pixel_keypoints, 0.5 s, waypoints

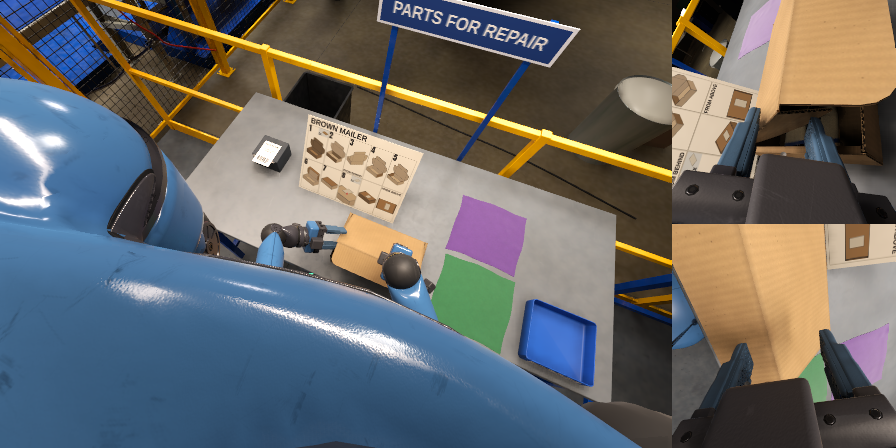R 168 105 768, 14 3 99, 38 -92 -3, 70. L 13 47 883, 90 5 44, -27 86 44, 48. Base. Camera 962, 0 -40 -92

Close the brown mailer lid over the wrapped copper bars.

R540563539534578533547533533 L469518500501530498506508503 B500500500
